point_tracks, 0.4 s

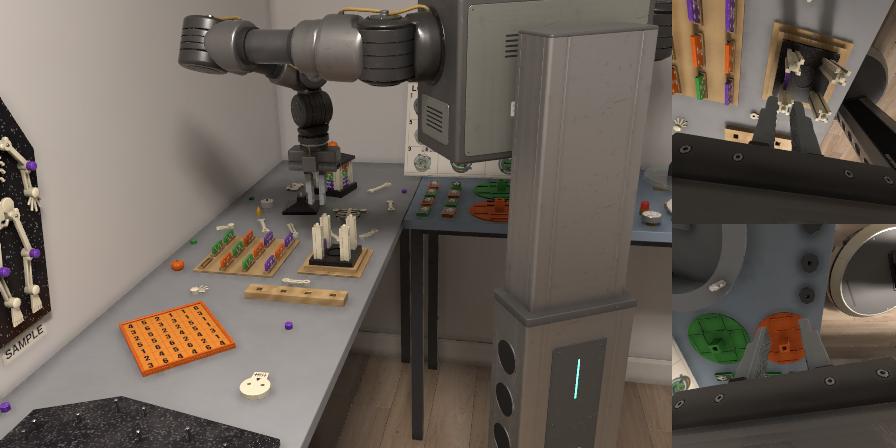R 573 -204 1706, 4 93 37, -4 37 -93, 34. L -44 -58 1495, 4 93 37, 97 5 -25, 16. Base. Camera 655, -5 -93 -37
0: (557.1, 99.8, 1.662)
1: (550.4, 142.8, 1.732)
2: (556.0, 148.1, 1.681)
10: (313.0, 147.1, 1.451)
11: (323.6, 198.1, 1.491)
12: (308.5, 197.4, 1.500)
base: (0.000, 0.000, 0.000)

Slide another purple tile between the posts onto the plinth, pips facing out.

0: (556.7, 99.9, 1.662)
1: (550.1, 142.9, 1.731)
2: (555.8, 148.2, 1.681)
10: (275.5, 186.7, 1.456)
11: (287.1, 236.4, 1.495)
12: (272.3, 235.6, 1.505)
